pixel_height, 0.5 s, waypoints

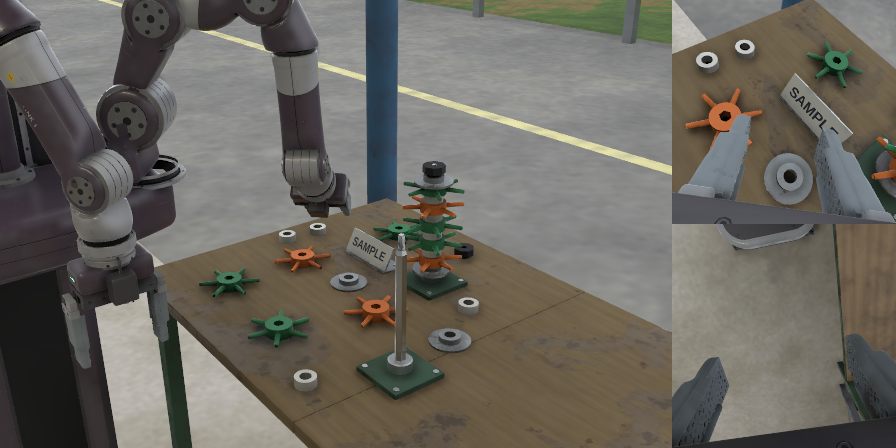R -291 552 886, 0 100 0, 82 0 57, 94. L -24 567 1369, 16 63 76, 98 0 -20, 52. Base. Camera 731, -1 40 91, 100 2 0

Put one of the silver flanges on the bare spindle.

R121341180500500500500 L348256056499492500500 B500500500
